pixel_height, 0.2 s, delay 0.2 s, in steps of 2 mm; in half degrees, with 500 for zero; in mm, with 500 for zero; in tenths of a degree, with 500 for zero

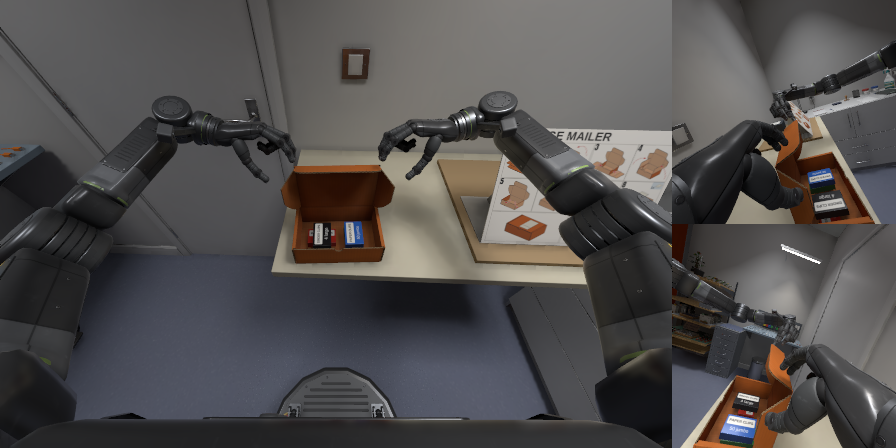R 140 328 451, -57 77 -29, -82 -54 18, 65, tips 15 7 125, 23 86 126, 6 86 126, -10 40 66, -22 40 59. L -133 329 444, 59 76 -26, -81 54 -23, 65, tips 15 -7 125, 24 -87 125, 6 -86 126, -10 -40 66, -21 -39 60. Base. Camera 1446, 0 77 64, 100 0 0

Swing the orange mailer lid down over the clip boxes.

R379168546486503508501t501500500i500500500m500500500l501500499 L293170546487497491500t500500500i500500500m500500500r500500500l500500500 B500500500
